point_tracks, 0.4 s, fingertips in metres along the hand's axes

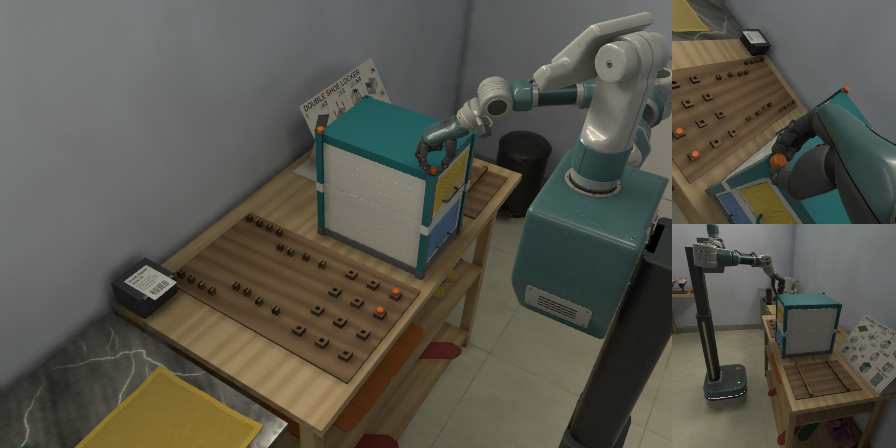R 234 -135 1503, -4 76 65, -98 -15 10, 13, tips 15 33 124, 24 61 126, 6 61 125, -10 42 58, -21 41 53. Base. Camera 2010, 0 -77 -64
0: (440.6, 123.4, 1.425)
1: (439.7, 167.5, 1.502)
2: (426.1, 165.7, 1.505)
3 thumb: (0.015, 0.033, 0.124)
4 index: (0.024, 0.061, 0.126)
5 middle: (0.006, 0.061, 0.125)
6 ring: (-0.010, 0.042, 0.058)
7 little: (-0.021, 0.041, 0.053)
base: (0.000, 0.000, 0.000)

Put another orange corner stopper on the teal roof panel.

0: (440.4, 124.6, 1.427)
1: (436.9, 168.2, 1.504)
2: (428.6, 167.0, 1.506)
3 thumb: (0.015, 0.039, 0.122)
4 index: (0.023, 0.058, 0.125)
5 middle: (0.006, 0.058, 0.124)
6 ring: (-0.010, 0.042, 0.059)
7 little: (-0.022, 0.040, 0.054)
